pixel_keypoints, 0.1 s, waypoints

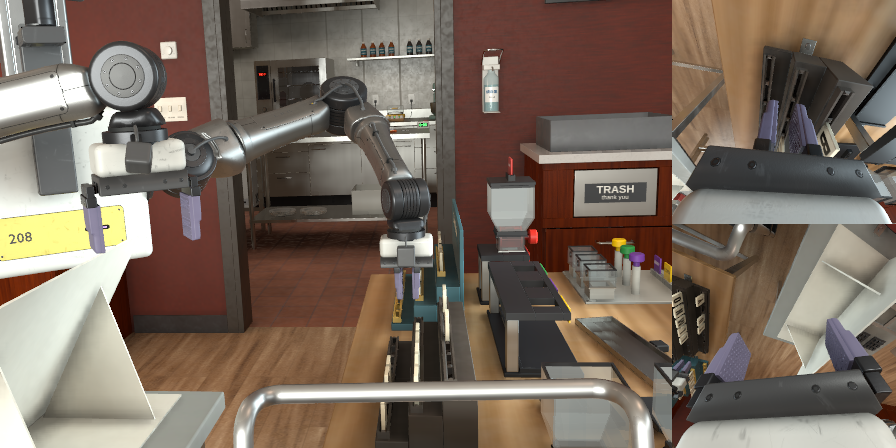R -215 11 777, 5 98 19, -88 13 -45, 94. L 134 124 1285, 5 98 19, 99 -2 -13, 18. Base. Camera 508, -5 -98 -19

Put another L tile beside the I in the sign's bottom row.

R299353500 L573520417586620418565620418 B500500500
